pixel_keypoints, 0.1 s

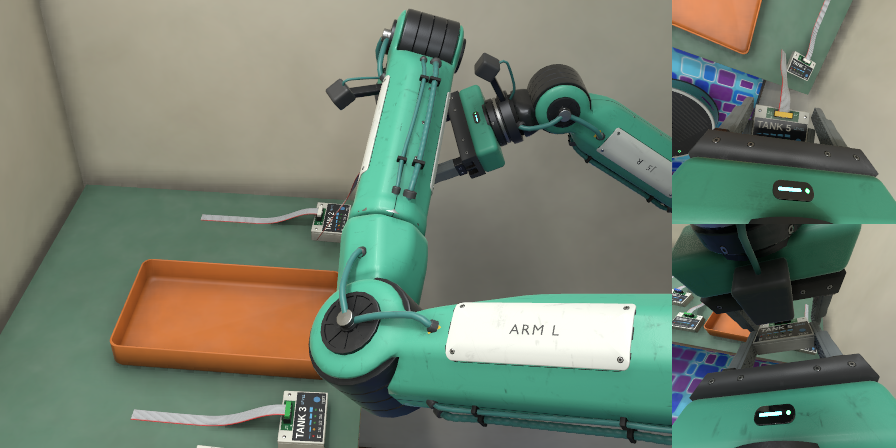R 94 -91 1040, -90 32 29, -12 -83 54, 74. L 65 -86 1044, -17 55 82, -11 -83 54, 86. Camera 788, 1 -78 -63

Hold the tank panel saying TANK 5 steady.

R653349500574435502564362497 L569314500541357501553454499
